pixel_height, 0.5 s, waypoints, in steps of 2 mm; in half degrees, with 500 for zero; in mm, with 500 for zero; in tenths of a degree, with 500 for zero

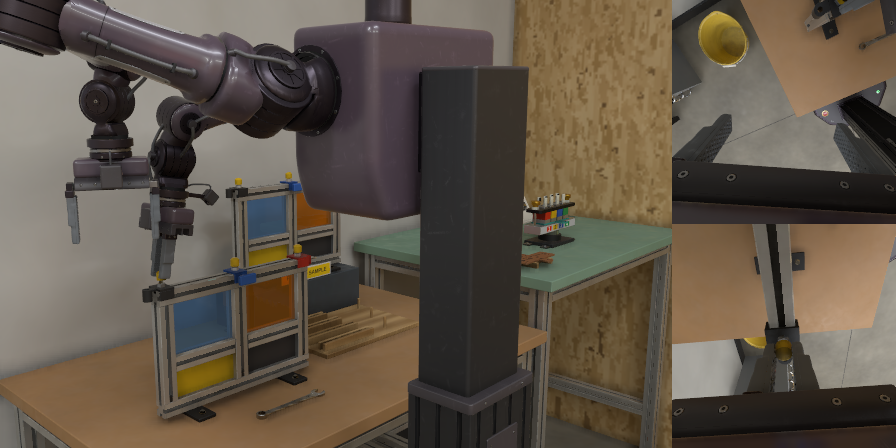R -324 332 1294, -12 98 -13, 71 0 -71, 16. L -352 228 1131, 0 100 0, 97 0 26, 110. Base. Camera 1344, 0 19 98, 100 1 0

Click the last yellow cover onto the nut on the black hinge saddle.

R160275501500500500484 L115232558500500500500 B500500500
